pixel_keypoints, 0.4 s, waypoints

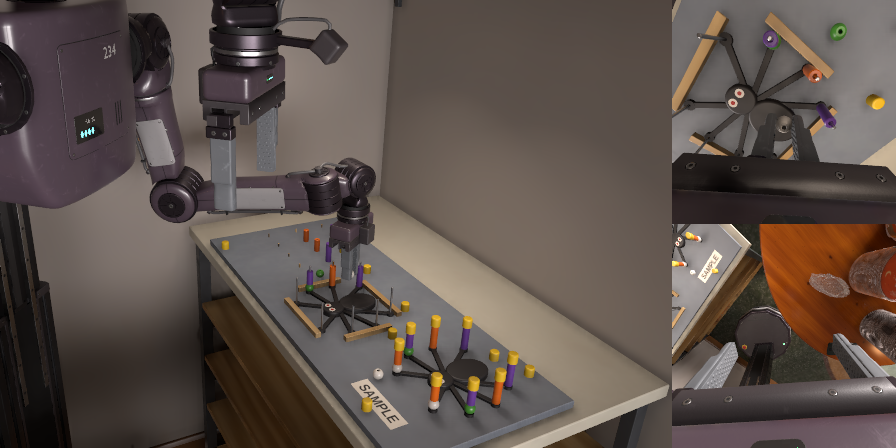R -93 -49 711, -4 91 41, -24 38 -89, 110. L 29 99 1415, -4 91 41, 47 -35 81, 17. Base. Camera 745, 4 -91 -40

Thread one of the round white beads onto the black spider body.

R410258501432402500388462501 L476480471477557467473563477 B500500500
